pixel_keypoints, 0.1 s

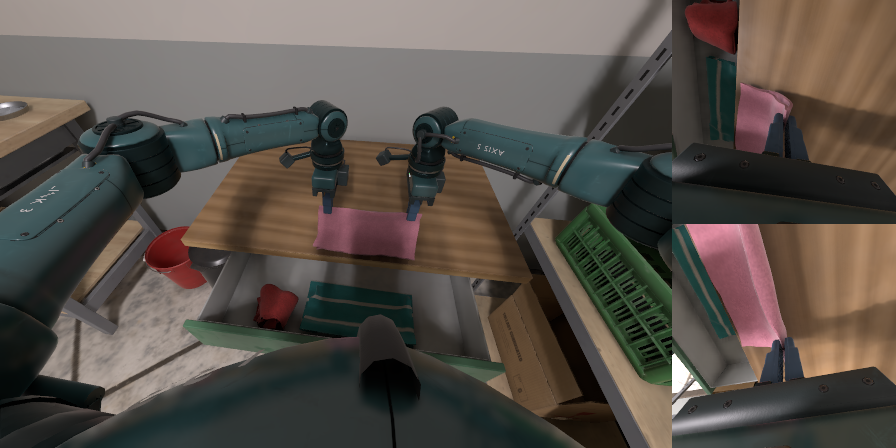R 179 -24 599, 1 71 70, 14 -70 70, 5. L -19 -42 614, -1 71 70, 14 -69 71, 5. Base. Camera 1294, 0 -68 -73

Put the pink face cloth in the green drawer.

R588416476575486486575478477 L490406478491467478490474487
